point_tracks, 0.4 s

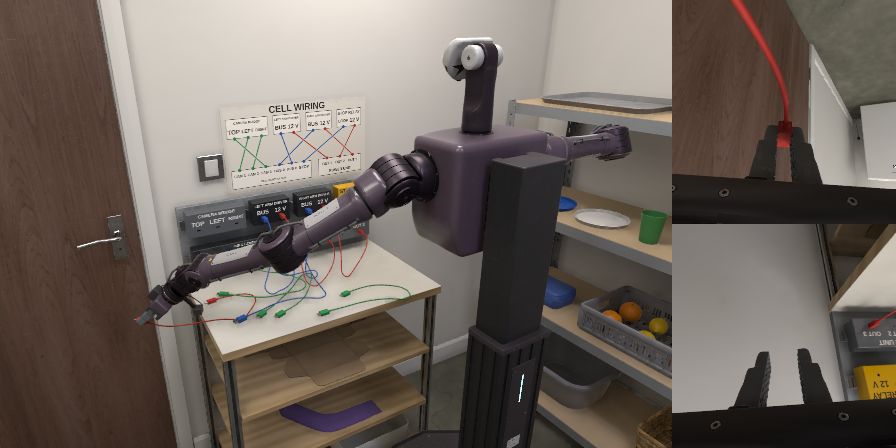R 447 -84 1790, -49 40 78, -76 25 -60, 26. L -559 276 1386, -74 60 30, -8 36 -93, 12. Base. Camera 792, -2 -93 -36
0: (476.9, 185.9, 1.697)
1: (457.6, 199.4, 1.804)
2: (450.2, 202.0, 1.776)
10: (168.9, 294.8, 1.350)
11: (140.1, 320.9, 1.371)
12: (145.0, 314.9, 1.400)
base: (0.000, 0.000, 0.000)

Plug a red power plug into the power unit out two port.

0: (477.0, 185.9, 1.696)
1: (457.7, 199.3, 1.803)
2: (450.3, 202.0, 1.776)
10: (167.0, 297.3, 1.336)
11: (138.5, 323.1, 1.359)
12: (141.4, 319.2, 1.378)
